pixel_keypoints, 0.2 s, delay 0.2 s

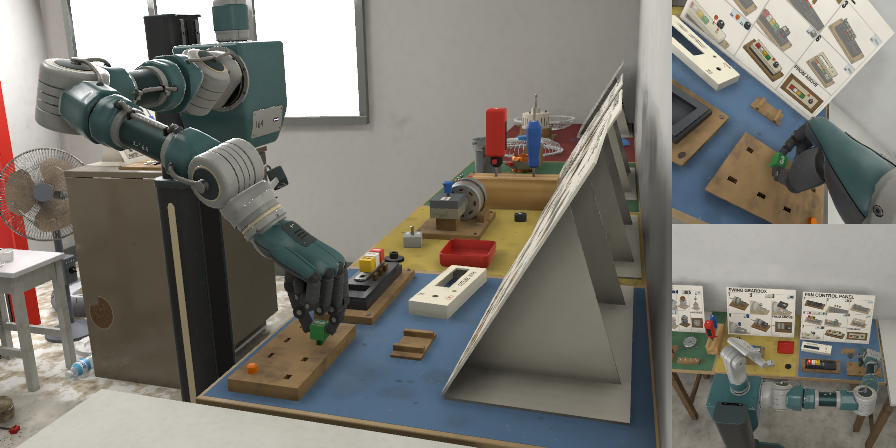R -21 125 895, 6 97 25, 93 4 -37, 6, tips 15 32 124, 16 62 125, 6 44 67, -10 40 59, -21 40 54. Camera 383, -6 -97 -24

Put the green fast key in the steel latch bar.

R477469501476606500491607503t501511497i501490497m500500497r500501498l500501498
